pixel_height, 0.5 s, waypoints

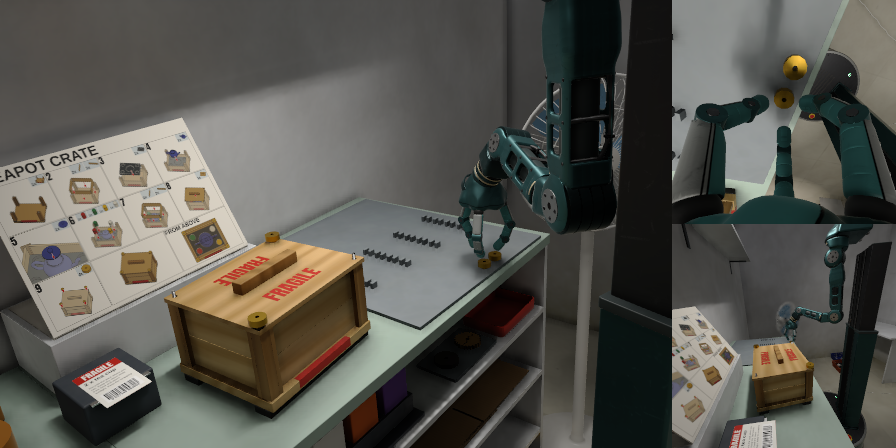R 258 557 1184, 0 100 1, 56 0 -83, 39, tips 0 -28 153, 24 14 153, -24 14 153. Base. Camera 619, -4 37 93, 99 11 0

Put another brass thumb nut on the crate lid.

R483260025500500500501t500500500i500500500m500500500 B500500500
